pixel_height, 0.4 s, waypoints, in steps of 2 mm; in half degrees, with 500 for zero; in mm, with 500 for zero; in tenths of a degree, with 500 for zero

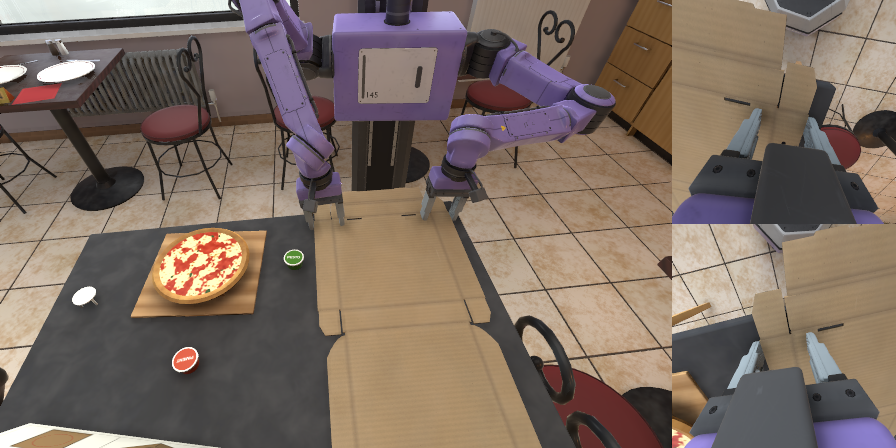R -38 589 580, 10 99 1, 99 -11 7, 62. L 234 589 597, -10 99 -1, 99 10 8, 62. Base. Camera 1455, -2 72 69, 100 3 0

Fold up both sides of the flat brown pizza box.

R326212432501499497496 L431204432500498503496 B500500500
